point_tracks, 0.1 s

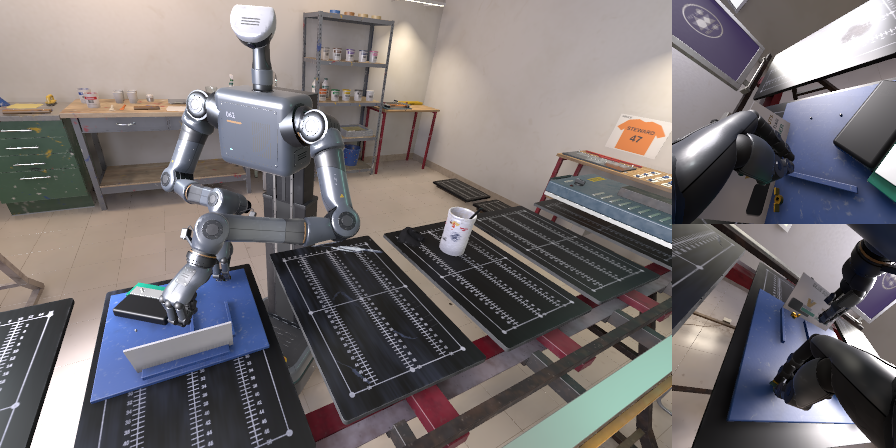R -334 152 937, -8 86 50, 3 51 -86, 0, tips 16 41 123, 24 54 125, 6 54 124, -13 40 65. L -356 217 730, -7 86 51, 43 -43 79, 0, tips 17 -40 124, 24 -52 125, 6 -51 124, -13 -40 67. Base. Camera 648, 8 -86 -50
0: (220.0, 240.4, 0.877)
1: (225.1, 271.4, 0.946)
2: (223.3, 275.7, 0.928)
3: (0.016, 0.041, 0.123)
4: (0.024, 0.054, 0.125)
5: (0.006, 0.054, 0.124)
6: (-0.013, 0.040, 0.065)
10: (174.0, 275.9, 0.669)
11: (187.1, 312.6, 0.738)
12: (180.2, 318.2, 0.722)
13: (0.017, -0.040, 0.124)
14: (0.024, -0.052, 0.125)
15: (0.006, -0.051, 0.124)
16: (-0.013, -0.040, 0.067)
base: (0.000, 0.000, 0.000)

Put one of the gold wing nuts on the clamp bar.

0: (219.4, 235.7, 0.869)
1: (224.5, 267.4, 0.938)
2: (222.7, 271.6, 0.920)
3: (0.019, 0.052, 0.119)
4: (0.023, 0.044, 0.121)
5: (0.006, 0.048, 0.120)
6: (-0.013, 0.040, 0.062)
10: (174.0, 275.9, 0.669)
11: (187.2, 312.5, 0.738)
12: (180.2, 318.3, 0.722)
13: (0.019, -0.056, 0.118)
14: (0.023, -0.044, 0.122)
15: (0.006, -0.044, 0.121)
16: (-0.013, -0.040, 0.064)
